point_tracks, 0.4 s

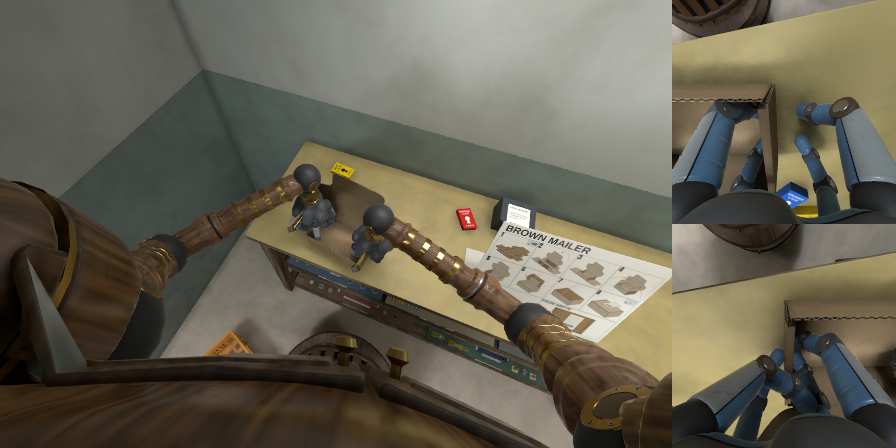R 119 103 955, 3 41 91, -23 -89 40, 0, tips 0 36 115, 21 3 180, 3 21 182, -11 0 180. L -81 7 1023, 1 50 87, -98 20 -10, 55, tips 0 37 179, 38 -2 179, 2 -37 179, -37 0 179. Base. Camera 917, 0 -49 -87
0: (371.7, 240.3, 0.846)
1: (369.3, 254.8, 0.951)
2: (367.8, 249.5, 0.959)
3: (0.000, 0.036, 0.115)
4: (0.021, 0.003, 0.180)
5: (0.003, 0.021, 0.182)
6: (-0.011, 0.000, 0.180)
10: (310.9, 207.7, 0.918)
11: (303.9, 226.9, 1.019)
12: (323.3, 223.0, 1.027)
13: (0.000, 0.037, 0.179)
14: (0.038, -0.002, 0.179)
15: (0.002, -0.037, 0.179)
16: (-0.037, 0.000, 0.179)
base: (0.000, 0.000, 0.000)

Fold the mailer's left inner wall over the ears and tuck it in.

0: (370.4, 240.5, 0.856)
1: (368.3, 255.2, 0.961)
2: (366.8, 250.0, 0.969)
3: (0.000, 0.028, 0.135)
4: (0.010, -0.007, 0.175)
5: (-0.002, 0.009, 0.178)
6: (-0.004, 0.002, 0.177)
10: (313.7, 207.8, 0.908)
11: (305.8, 227.1, 1.008)
12: (325.9, 223.2, 1.017)
14: (0.039, 0.000, 0.180)
15: (0.001, -0.040, 0.180)
16: (-0.038, 0.000, 0.179)
